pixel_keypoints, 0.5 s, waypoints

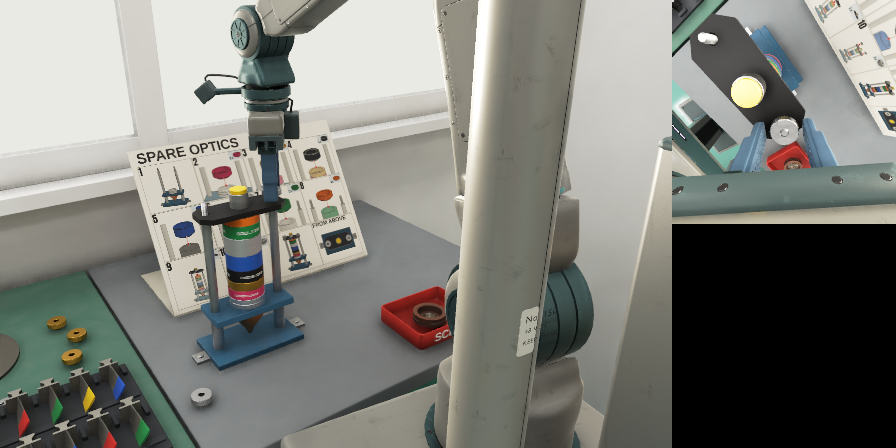R -97 -55 881, 1 92 39, -4 -39 92, 39. Camera 541, -1 -92 -39

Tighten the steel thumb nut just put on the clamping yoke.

R432326501453448520418441482
